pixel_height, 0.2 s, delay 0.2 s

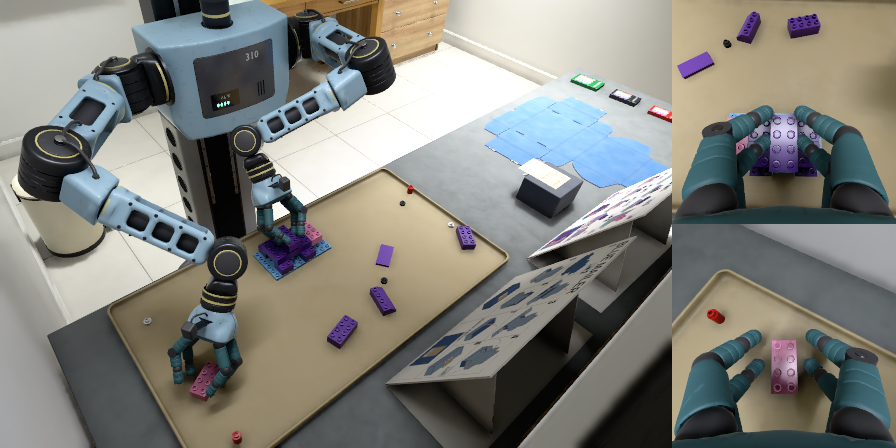R -204 758 381, -21 78 -59, -94 0 34, 45, tips 19 -31 131, 19 31 132, -19 31 131, -19 -31 131. L -72 719 702, 41 78 -48, -75 0 -66, 21, tips 19 19 131, 19 -19 131, -19 -21 132, -19 21 132. Base. Camera 805, 3 70 72, 100 -4 0

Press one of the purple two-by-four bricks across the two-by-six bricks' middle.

R200379042500500500501i500500501m500500500r500500500 L288238071500500500501i500499500m500529487r500471488 B500500500
